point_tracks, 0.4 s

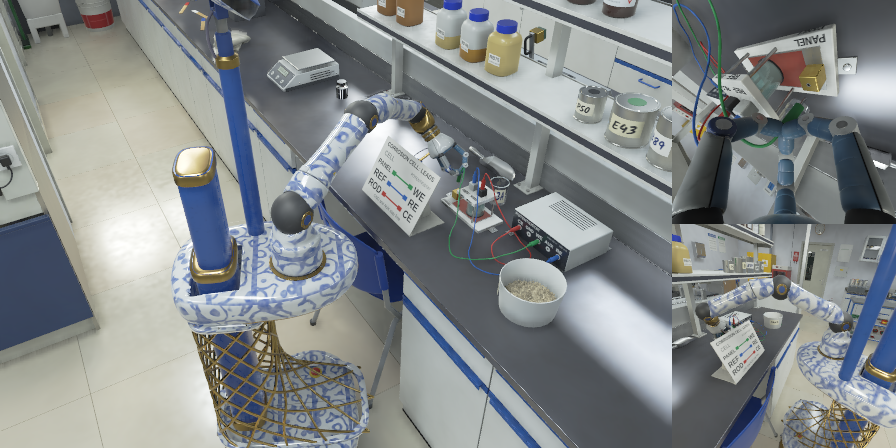R 407 -165 1913, 61 79 10, 40 -42 82, 0, tips 0 -9 133, 6 2 129, -6 6 134. Base. Camera 2022, -5 -78 -62
0: (437.9, 143.2, 1.900)
1: (458.7, 173.8, 1.905)
2: (460.1, 171.6, 1.921)
3: (0.000, -0.009, 0.133)
4: (0.006, 0.002, 0.129)
5: (-0.006, 0.006, 0.134)
base: (0.000, 0.000, 0.000)

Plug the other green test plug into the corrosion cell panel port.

0: (436.5, 144.4, 1.907)
1: (457.8, 174.6, 1.906)
2: (459.4, 172.6, 1.922)
3: (0.000, 0.000, 0.126)
4: (-0.002, -0.001, 0.124)
5: (0.007, -0.004, 0.123)
